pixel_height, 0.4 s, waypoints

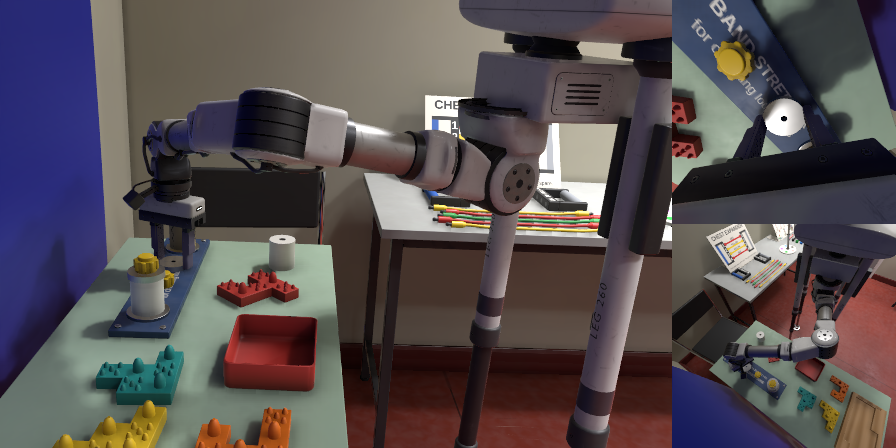R -277 450 1077, 0 100 0, -94 0 35, 51. Base. Camera 477, 2 32 95, 100 -5 0

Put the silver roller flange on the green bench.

R172258027500498500519
